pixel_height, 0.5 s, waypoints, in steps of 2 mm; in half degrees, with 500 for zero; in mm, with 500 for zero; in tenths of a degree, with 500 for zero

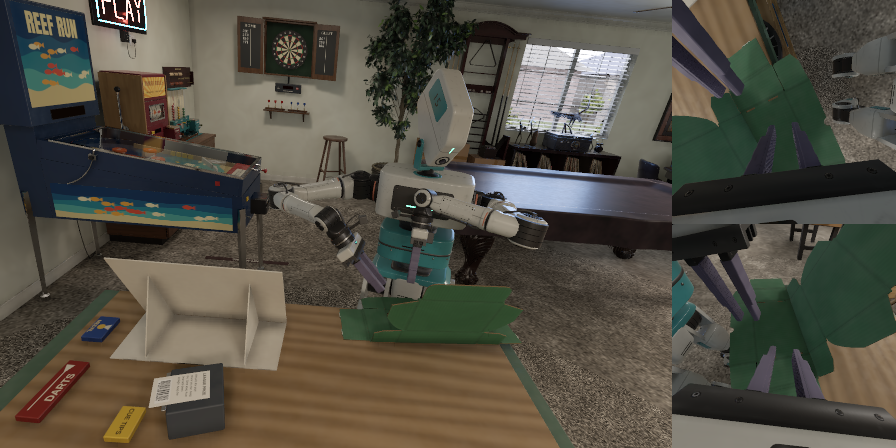R 187 588 971, 69 71 -18, -25 0 -97, 30. L 296 594 1036, -6 96 -26, 23 27 94, 30. Base. Camera 1548, 3 38 92, 100 -9 0

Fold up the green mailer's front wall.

R379284480 L410277477 B493500549
